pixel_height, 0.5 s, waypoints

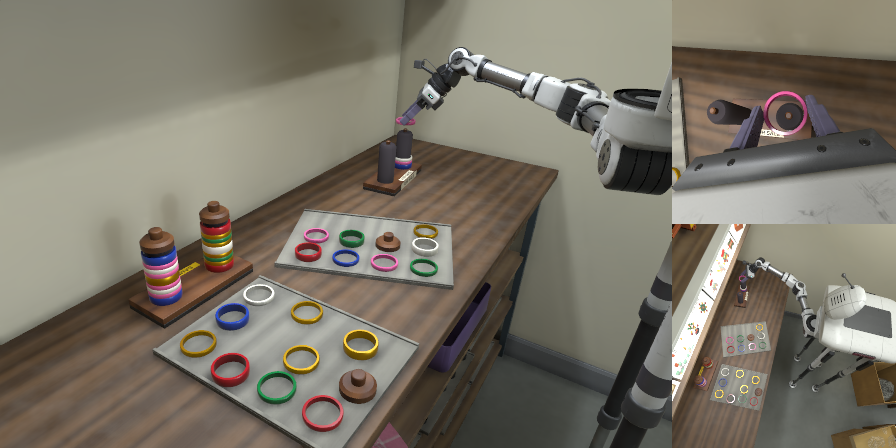R 221 410 1458, -62 77 14, 23 1 97, 59. Base. Camera 588, 1 47 88, 100 -3 0

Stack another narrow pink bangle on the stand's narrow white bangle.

R404129138500500500495 B500500500
